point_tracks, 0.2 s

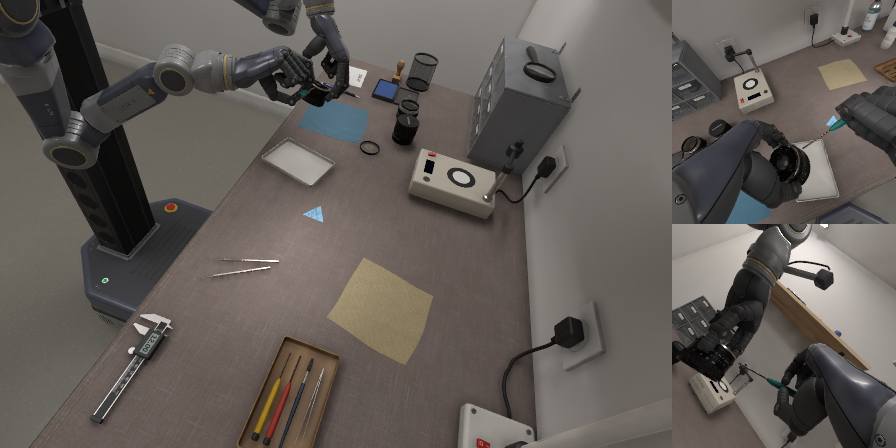R -51 -249 691, 76 51 41, 65 -66 -38, 0, tips 17 36 107, 19 54 108, 7 46 63, -10 43 56, -22 42 51. L -46 -302 792, -47 75 47, -87 -48 -10, 55, tips 16 -14 124, 23 -83 125, 5 -84 125, -10 -43 55, -22 -42 51. Camera 596, 16 -64 -75
0: (255.2, 48.5, 0.642)
1: (305.2, 96.9, 0.694)
2: (311.7, 88.5, 0.687)
3: (0.017, 0.036, 0.107)
4: (0.019, 0.054, 0.108)
5: (0.007, 0.046, 0.063)
6: (-0.010, 0.043, 0.056)
7: (-0.022, 0.042, 0.051)
10: (340.1, 30.9, 0.735)
11: (299.2, 76.7, 0.788)
12: (329.1, 94.3, 0.795)
13: (0.016, -0.014, 0.124)
14: (0.023, -0.083, 0.125)
15: (0.005, -0.084, 0.125)
16: (-0.010, -0.043, 0.055)
17: (-0.022, -0.042, 0.051)

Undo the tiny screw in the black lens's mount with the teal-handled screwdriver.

0: (256.4, 47.2, 0.640)
1: (304.8, 97.3, 0.695)
2: (311.8, 89.0, 0.687)
3: (0.018, 0.042, 0.104)
4: (0.020, 0.047, 0.103)
10: (340.1, 30.6, 0.734)
11: (302.2, 78.2, 0.788)
12: (326.1, 92.4, 0.794)
13: (0.019, -0.056, 0.111)
14: (0.021, -0.061, 0.122)
15: (0.006, -0.063, 0.119)
16: (-0.010, -0.044, 0.055)
17: (-0.021, -0.042, 0.051)
